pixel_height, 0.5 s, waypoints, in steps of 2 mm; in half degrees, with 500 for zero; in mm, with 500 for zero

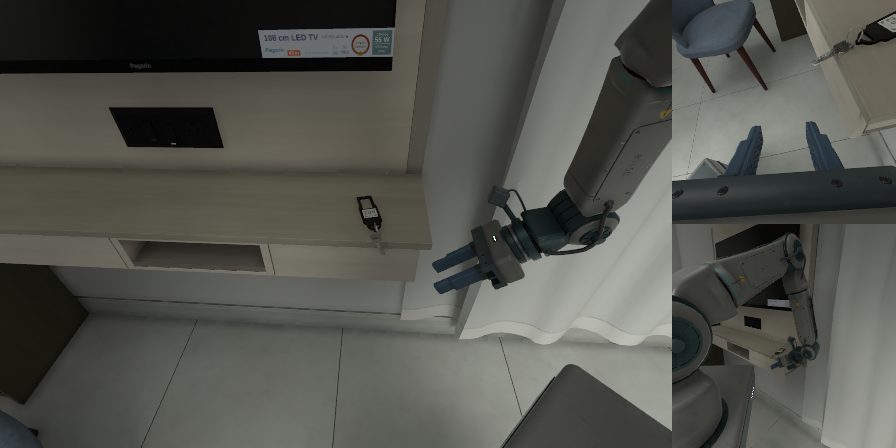R 167 475 394, -79 61 3, 17 17 97, 46. Camera 1229, -2 66 75, 100 4 0

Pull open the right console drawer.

R440274317520491503500
